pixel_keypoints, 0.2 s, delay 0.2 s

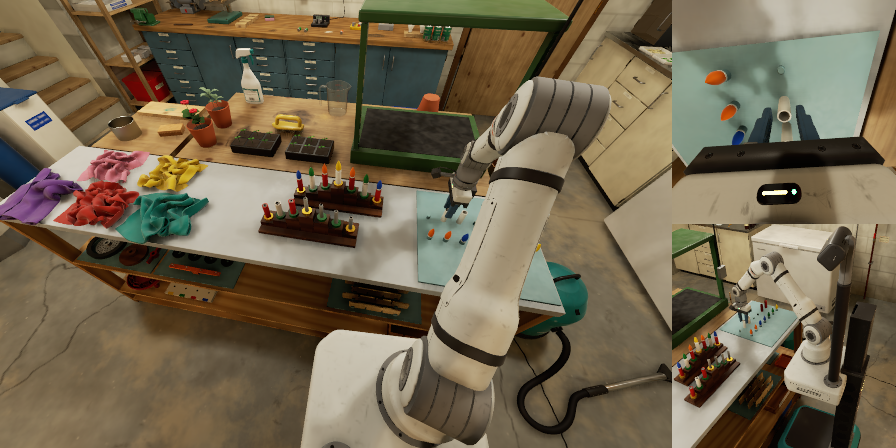R 388 -48 858, 0 62 78, 19 -77 61, 34. Base. Camera 707, 0 -62 -79

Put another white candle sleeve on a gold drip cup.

R623445516609492515608474514 B500500500
